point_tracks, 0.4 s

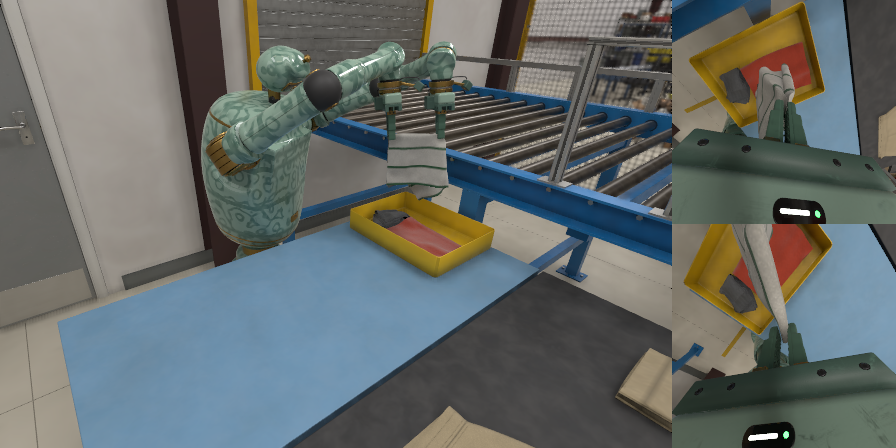R 166 -266 1139, 9 93 36, 3 36 -93, 12. L 314 -271 1145, 8 92 37, 5 37 -93, 4. Base. Camera 655, 3 -89 -46
0: (388.9, 92.2, 1.096)
1: (389.4, 133.6, 1.154)
2: (391.2, 135.0, 1.125)
10: (440.0, 91.5, 1.100)
11: (440.4, 134.0, 1.133)
12: (438.0, 132.7, 1.156)
base: (0.000, 0.000, 0.000)

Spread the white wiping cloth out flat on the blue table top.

0: (388.8, 92.2, 1.096)
1: (389.5, 133.7, 1.151)
2: (391.0, 134.9, 1.127)
10: (439.9, 91.4, 1.099)
11: (440.1, 133.8, 1.135)
12: (438.1, 132.8, 1.153)
base: (-0.009, -0.012, -0.212)
